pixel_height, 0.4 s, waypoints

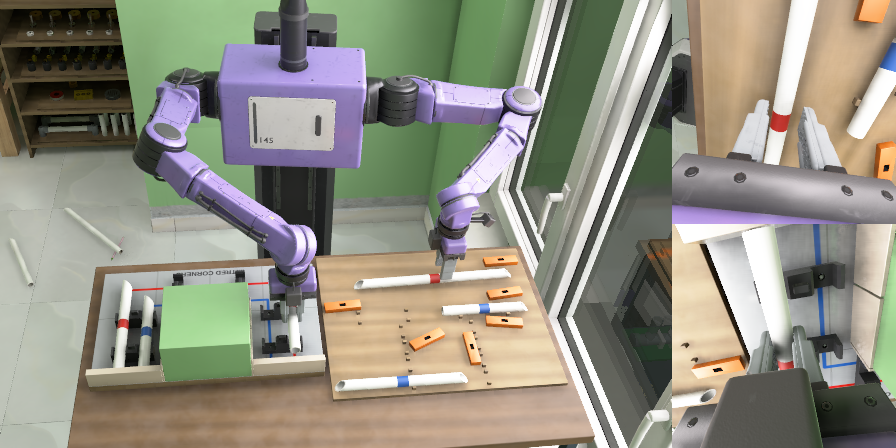R -40 1273 1051, 0 100 0, -99 0 -11, 21. L 306 1293 1218, 0 100 0, 14 0 -99, 33. Base. Camera 1349, 3 69 72, 100 -4 0

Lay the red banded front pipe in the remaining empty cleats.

R291319054500500500479 L441275026 B500500500
